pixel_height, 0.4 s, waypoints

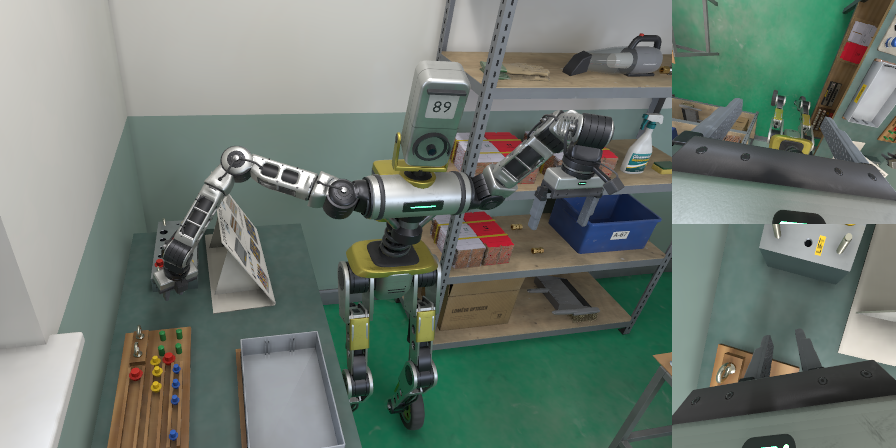R -405 1017 1110, -24 93 29, 76 0 65, 32. L 517 564 903, 0 100 0, -98 0 -21, 110. Base. Camera 1109, 4 56 83, 100 -7 0

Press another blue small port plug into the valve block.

R172331087497471497500 L558220546 B500500500
